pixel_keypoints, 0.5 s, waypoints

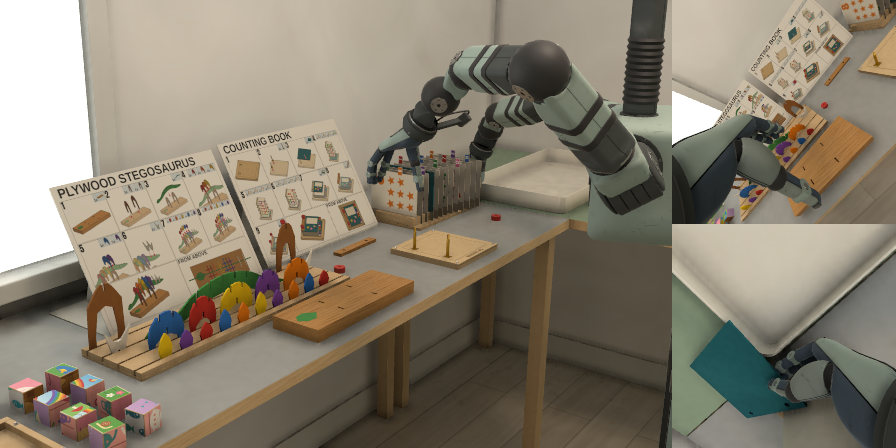R 352 -125 2569, -65 29 71, 36 93 -5, 0, tips 13 33 104, 20 44 105, 6 44 105, -8 34 55. L 119 -80 1709, -1 96 30, 76 20 -62, 81, tips 13 10 103, 18 -89 104, 3 -89 105, -11 -90 102. Base. Camera 694, 0 -96 -30

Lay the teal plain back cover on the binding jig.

R659387497t502520492i498490496m499490495r500500495 L563344500583443500540430500 B500500500
